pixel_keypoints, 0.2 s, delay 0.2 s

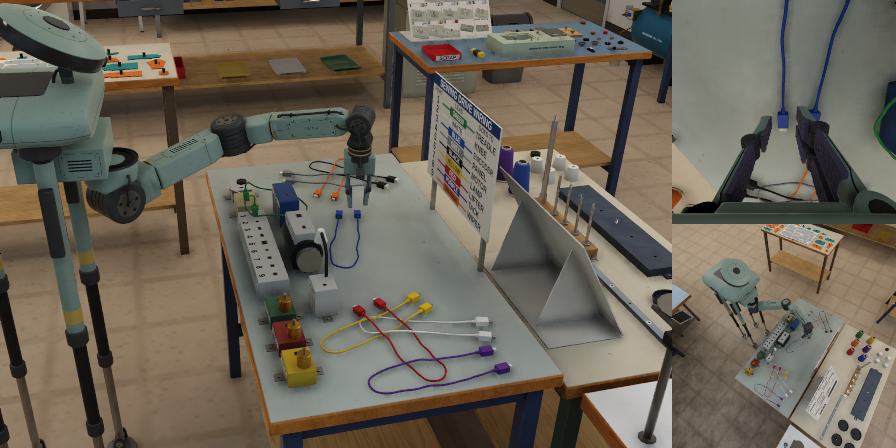R 61 -71 2167, -2 81 58, -100 -1 -2, 31. Base. Camera 1060, 1 -87 -49

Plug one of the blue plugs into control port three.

R522407501530462501512461501 B500500500
